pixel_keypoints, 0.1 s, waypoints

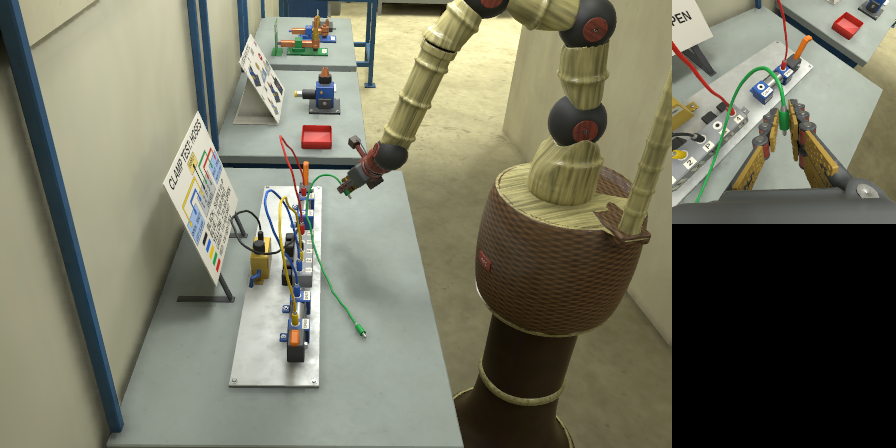R 28 -106 1695, -37 23 90, 74 -51 43, 14. Base. Camera 1880, 3 -84 -54

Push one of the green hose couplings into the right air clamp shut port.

R517449534486452522491448520 B500499500
